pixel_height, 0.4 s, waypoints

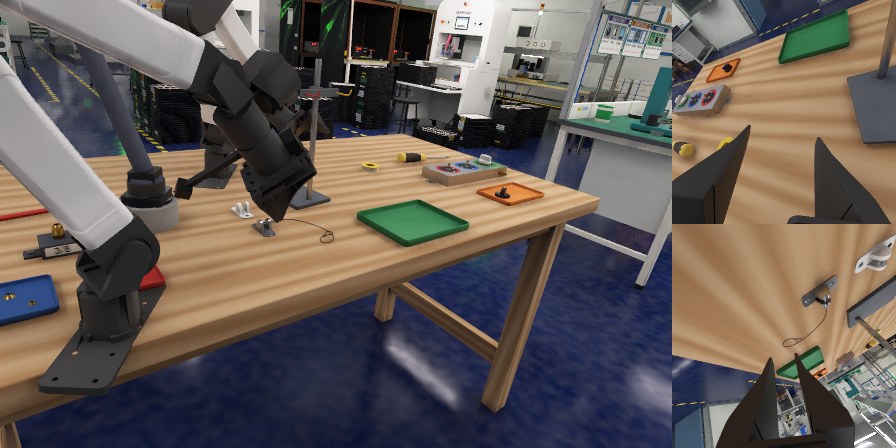R -74 273 646, 44 76 48, -39 -32 86, 25. L -27 254 1079, 78 51 -36, -62 57 -54, 75. Camera 353, 4 41 91, 100 -9 0

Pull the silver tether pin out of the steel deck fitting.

R268206049475476496500
